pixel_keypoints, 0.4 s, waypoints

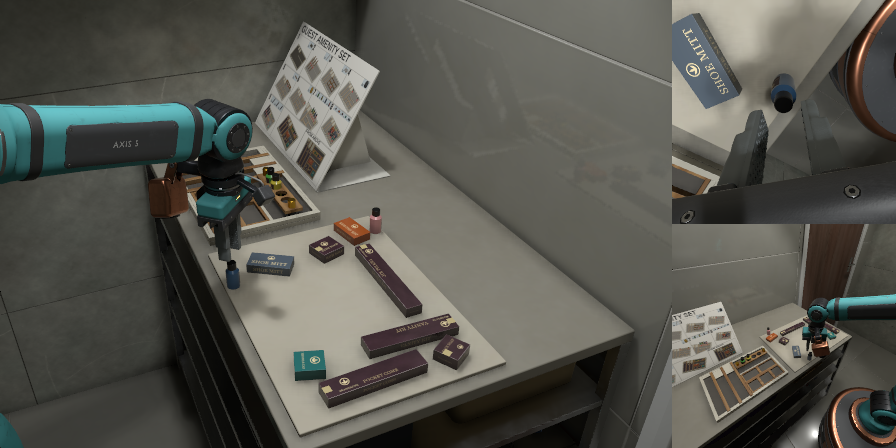R -185 42 1156, -1 84 54, -33 51 -80, 28. Camera 744, 1 -85 -53

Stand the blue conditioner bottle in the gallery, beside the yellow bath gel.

R389468516401545514389567514
